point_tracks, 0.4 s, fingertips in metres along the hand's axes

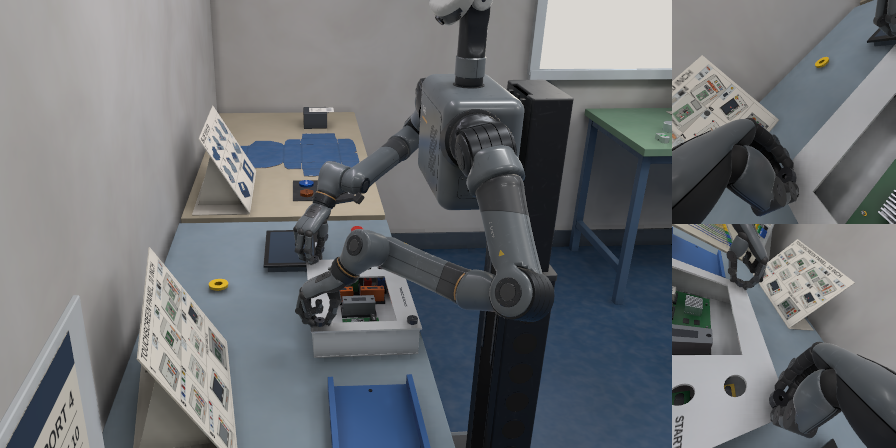R -59 85 1853, 0 93 36, -66 27 -71, 17, tips 15 29 124, 25 64 125, 6 61 124, -13 41 61. L -36 213 1570, 1 91 41, 99 6 -16, 16, tips 17 -29 123, 25 -62 125, 6 -62 124, -14 -43 57. Base. Camera 928, 1 -91 -41
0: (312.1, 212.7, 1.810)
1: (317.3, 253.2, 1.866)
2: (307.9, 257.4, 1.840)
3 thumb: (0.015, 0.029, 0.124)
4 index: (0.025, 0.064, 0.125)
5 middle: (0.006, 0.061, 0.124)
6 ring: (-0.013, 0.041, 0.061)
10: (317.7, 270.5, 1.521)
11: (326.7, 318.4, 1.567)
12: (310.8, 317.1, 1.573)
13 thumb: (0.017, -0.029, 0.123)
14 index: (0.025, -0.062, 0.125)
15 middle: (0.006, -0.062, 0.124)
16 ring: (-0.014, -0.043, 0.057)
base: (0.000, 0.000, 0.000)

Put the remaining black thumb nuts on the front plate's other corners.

0: (315.3, 213.1, 1.809)
1: (318.0, 255.3, 1.856)
2: (309.3, 255.7, 1.851)
3 thumb: (0.017, 0.031, 0.123)
4 index: (0.025, 0.061, 0.124)
5 middle: (0.006, 0.062, 0.124)
6 ring: (-0.013, 0.040, 0.064)
10: (317.8, 270.7, 1.520)
11: (322.0, 320.0, 1.561)
12: (317.0, 315.8, 1.578)
13 thumb: (0.017, -0.038, 0.121)
14 index: (0.025, -0.058, 0.124)
15 middle: (0.006, -0.058, 0.123)
16 ring: (-0.013, -0.043, 0.057)
